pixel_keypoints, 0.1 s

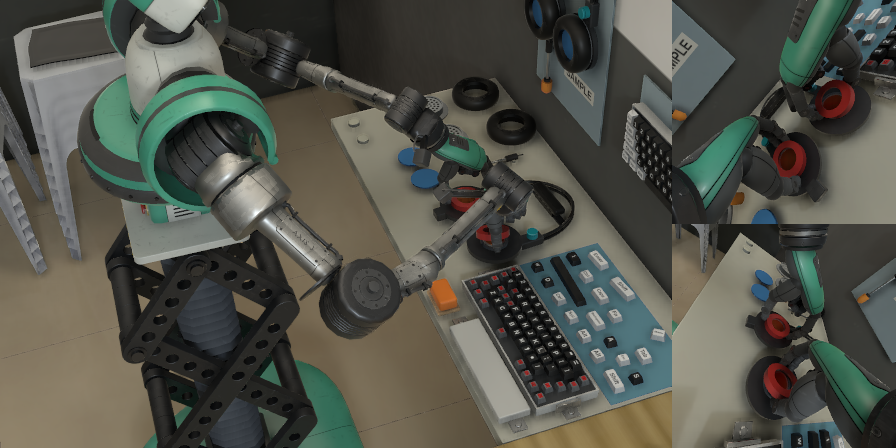R 281 19 1778, 10 75 65, 9 -66 75, 40, tips 14 19 124, 24 75 125, 7 74 124, -9 40 59, -21 40 53. L 241 -51 1863, 8 73 68, -100 7 4, 50, tips 16 -13 124, 24 -79 125, 6 -79 125, -9 -41 58, -21 -40 53. Base. Camera 1249, -9 -74 -66

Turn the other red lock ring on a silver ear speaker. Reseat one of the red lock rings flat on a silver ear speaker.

R658437501652526507663505495t503519496i499488498m499489497r499501499l500501499 L629382501615452506642464495t500477496i499512498m500510498r499499499l500500500 B500500500
